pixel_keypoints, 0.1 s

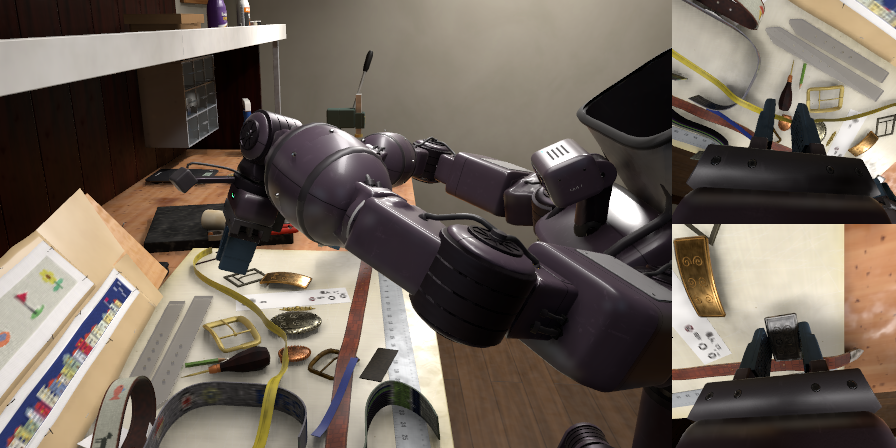R -6 30 1280, -32 88 34, 10 -32 94, 35. L -142 48 834, -34 91 22, -28 -32 91, 23. Camera 532, -1 -95 -32

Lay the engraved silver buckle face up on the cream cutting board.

R515450523496530527498519519 L424430500
